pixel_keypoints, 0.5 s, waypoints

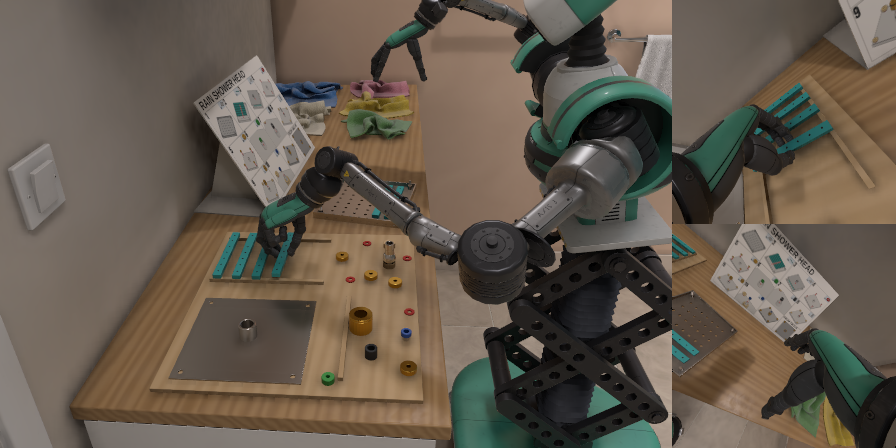R 159 -367 1434, 3 87 49, -99 -2 11, 96, tips 15 -12 123, 21 106 124, 4 106 125, -13 107 122, -28 104 102. L -103 49 1125, -1 87 50, 100 6 -8, 11, tips 15 -33 124, 24 -59 126, 6 -59 125, -10 -41 58, -21 -40 53. Base. Camera 625, -3 -87 -49

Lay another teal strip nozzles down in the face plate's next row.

R563205500 L462398513470482511459481512t502487495i499508497m500507497r500499498l500499498 B500500500
